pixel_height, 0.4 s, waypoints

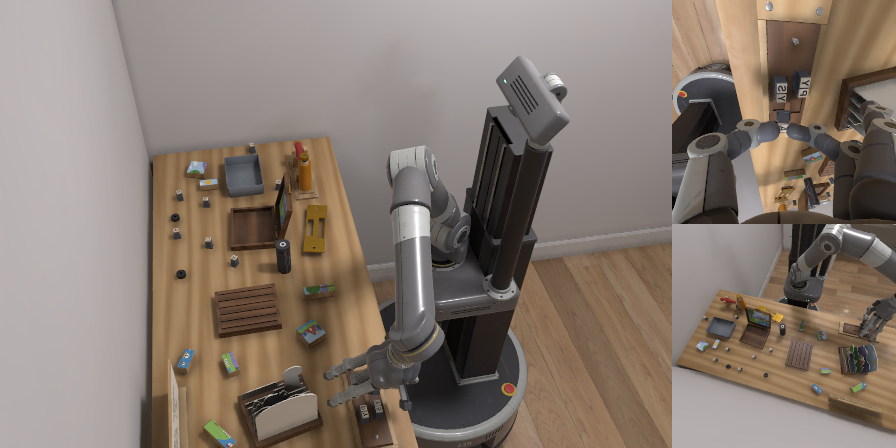R 103 1346 843, -21 96 20, -97 -18 -19, 7, tips 0 -17 159, 30 105 171, 0 13 160, -30 106 171. Base. Camera 1433, 1 71 71, 100 -1 0

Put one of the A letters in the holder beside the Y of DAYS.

R376386083499500499493t500504498i500500500m500495498r500500500 B500500499
